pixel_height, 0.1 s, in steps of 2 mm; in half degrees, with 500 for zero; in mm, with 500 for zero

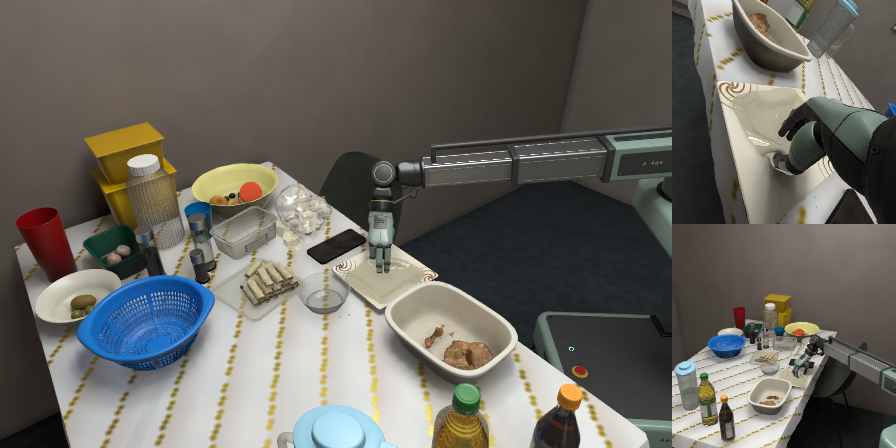R 91 845 1067, 0 100 0, -17 0 -98, 30, tips 15 29 123, 23 74 125, 6 76 124, -10 41 61. Camera 1614, -3 56 83, 100 5 0

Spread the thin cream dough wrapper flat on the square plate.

R384262384500500500506t499495501i501500501m500501501r500500502
